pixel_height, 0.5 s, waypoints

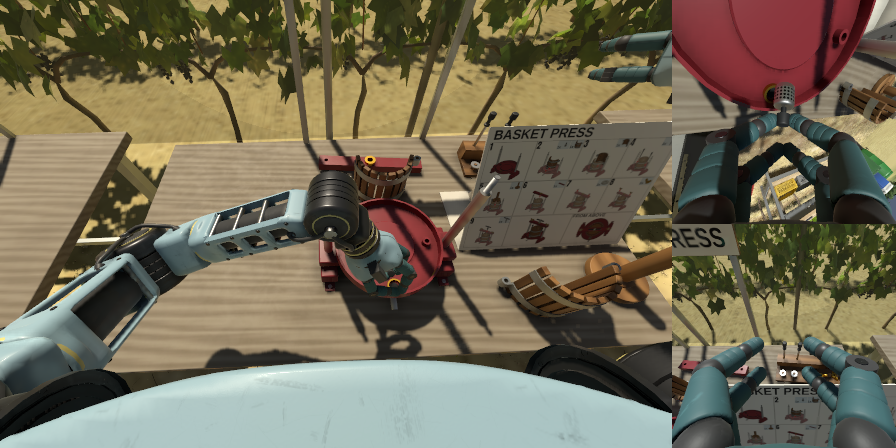R 443 205 421, -4 47 88, 100 0 5, 40, tips 19 -28 131, 19 28 131, -19 28 131, -19 -28 131. L 106 448 151, 50 85 -15, 85 -45 28, 8, tips 19 11 130, 19 -13 130, -19 -6 130, -19 5 131. Base. Camera 602, 0 86 52, 100 0 0

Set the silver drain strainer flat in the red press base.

R622059396500501500501t500500499i500500500m500500500r500500500 L403273164454423490492t500491496i500514494m500515492r500485492 B500500500
